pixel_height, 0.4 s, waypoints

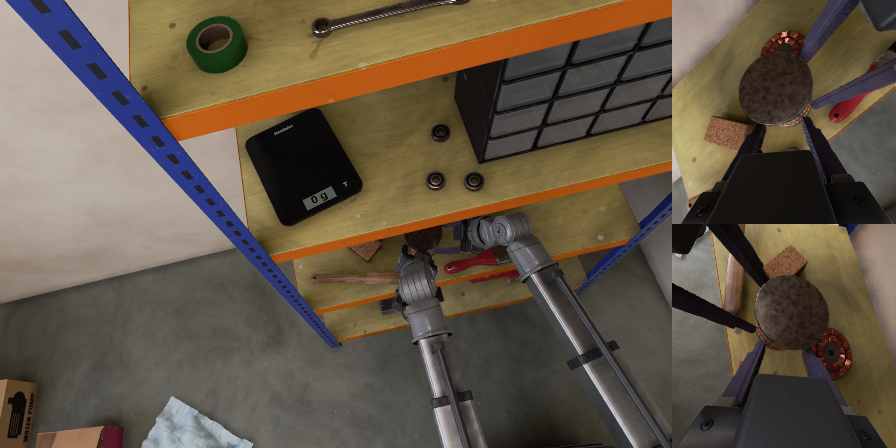R 92 1145 452, -52 81 27, 12 -24 96, 52. L 28 1145 414, 3 81 59, 89 24 -38, 52. Camera 1242, -14 91 40, 99 15 0

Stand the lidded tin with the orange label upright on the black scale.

R409295101498490503497 L394306100502499498497
